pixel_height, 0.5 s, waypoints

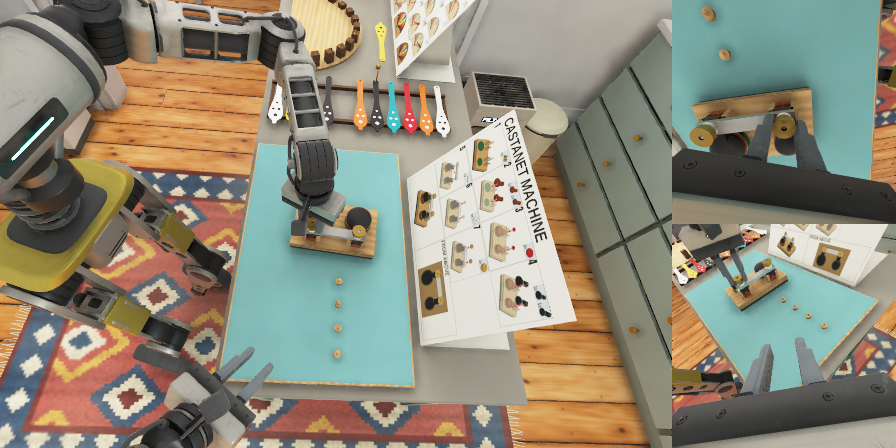R -76 593 65, 49 57 65, 80 0 -60, 29. L 4 648 347, 0 100 0, -88 0 48, 27. Base. Camera 745, 7 88 47, 100 -8 0

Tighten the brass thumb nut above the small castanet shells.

R255363151 L311222096500638500488 B500500500
